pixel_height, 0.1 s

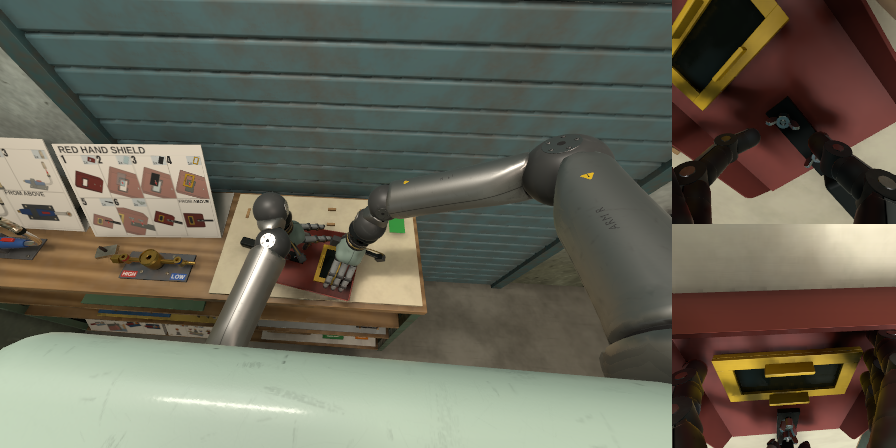R 8 736 330, -30 95 1, -18 -5 -98, 126, tips 0 -75 145, 23 73 147, 0 74 147, -23 74 147. L -119 706 355, 10 99 7, -86 12 -49, 40, tips 0 30 145, 23 -102 129, 0 -27 147, -23 -103 129. Base. Head 4 57. Camera 771, 0 84 54, 100 0 0

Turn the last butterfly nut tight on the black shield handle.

R338263026501500500491t500504502i500487504m500500500r500500500 L295250063501460496499t500499500i500500500m500500500r500500500 B500500500 E499500
